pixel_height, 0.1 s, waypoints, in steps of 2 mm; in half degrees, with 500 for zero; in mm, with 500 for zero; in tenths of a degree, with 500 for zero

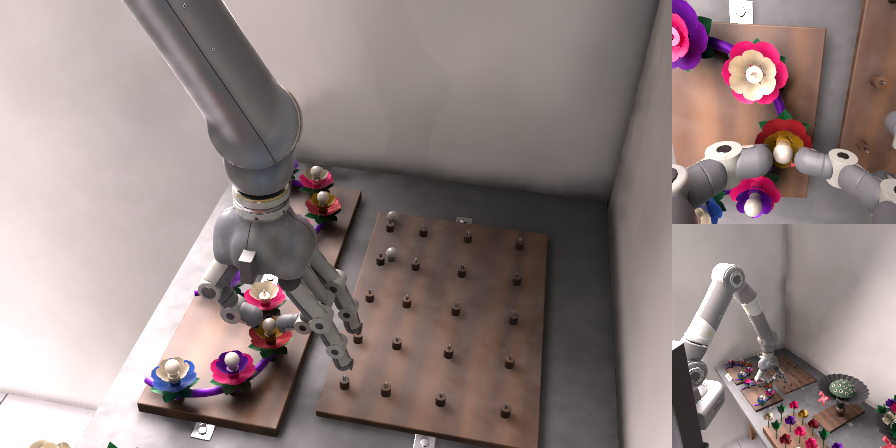R -80 692 703, 0 100 0, 97 0 -23, 17, tips 0 -21 158, 30 95 176, 0 19 160, -30 97 176. Base. Camera 1565, 0 61 79, 100 0 0

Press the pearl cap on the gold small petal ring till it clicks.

R269318441500500500502t500499500i500529482m500502500r500527482 B500500500
